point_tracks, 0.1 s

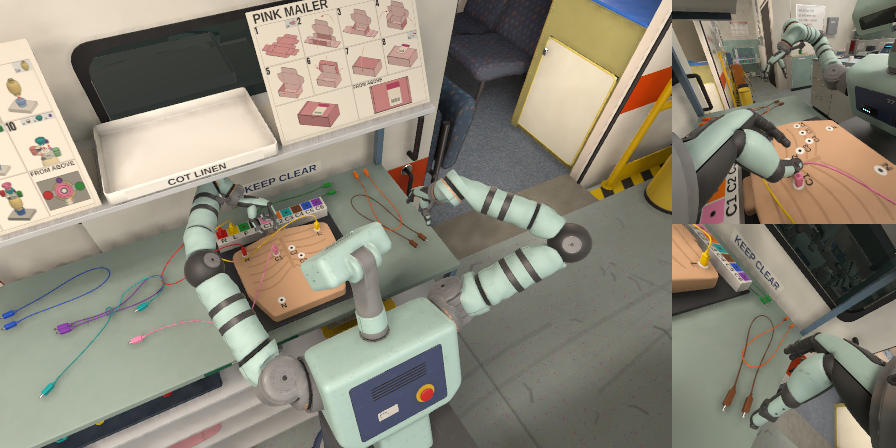R 240 -37 1277, 1 65 76, -44 -68 58, 81, tips 13 -10 103, 18 89 104, 3 90 105. L -189 14 1235, 32 93 17, -92 35 -19, 12, tips 14 -22 103, 13 -56 105, 5 -38 54. Base. Camera 1096, -2 -65 -76
0: (423.5, 180.5, 1.185)
1: (427.5, 222.0, 1.247)
2: (408.4, 199.0, 1.306)
3: (0.013, -0.010, 0.103)
4: (0.018, 0.089, 0.104)
5: (0.003, 0.090, 0.105)
10: (252.4, 187.5, 1.214)
11: (262.1, 229.9, 1.232)
12: (272.9, 225.8, 1.238)
13: (0.014, -0.022, 0.103)
14: (0.013, -0.056, 0.105)
15: (0.005, -0.038, 0.054)
base: (0.000, 0.000, 0.000)

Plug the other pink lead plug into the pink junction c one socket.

0: (423.4, 180.6, 1.186)
1: (427.5, 222.1, 1.248)
2: (408.4, 199.1, 1.307)
10: (240.0, 182.8, 1.191)
11: (255.2, 223.5, 1.228)
12: (266.7, 217.6, 1.230)
13: (0.013, -0.019, 0.104)
14: (0.013, -0.059, 0.106)
15: (0.005, -0.037, 0.058)
